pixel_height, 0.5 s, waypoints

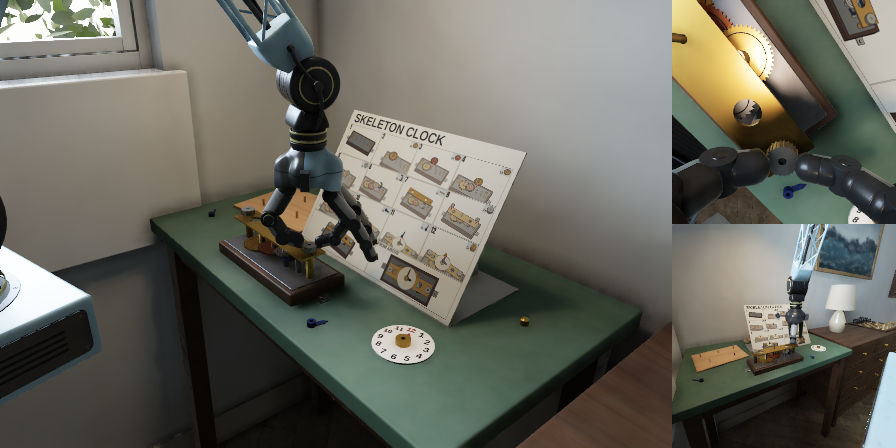R -45 402 825, -1 100 0, 100 1 -5, 18, tips 0 -23 158, 30 106 170, 0 18 160, -30 107 170. Base. Camera 494, 0 40 92, 100 0 0

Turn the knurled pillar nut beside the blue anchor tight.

R308244091499614500485t500507497i500491505m500488494r500489506 B500500500
